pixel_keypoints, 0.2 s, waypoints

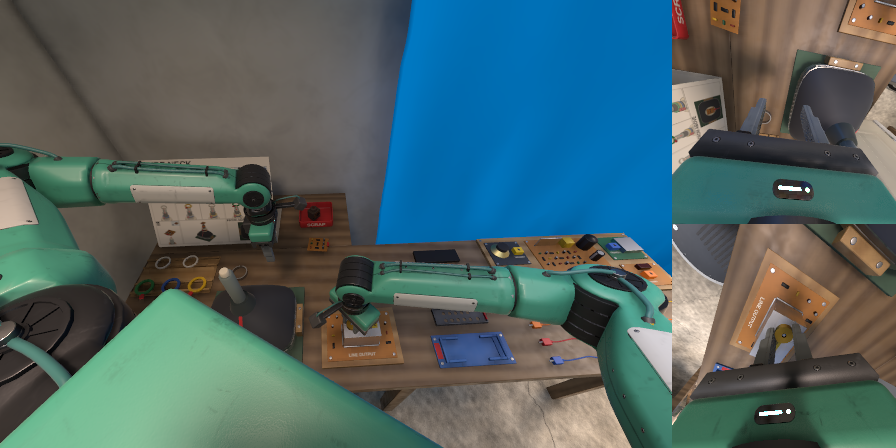R 39 248 632, 0 68 73, -69 -53 50, 24. L -171 64 676, 0 68 74, 5 73 -68, 52. Base. Camera 727, 0 -68 -73

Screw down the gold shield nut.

R517614501524660494505633507 L425488499434551501437519500 B500500500
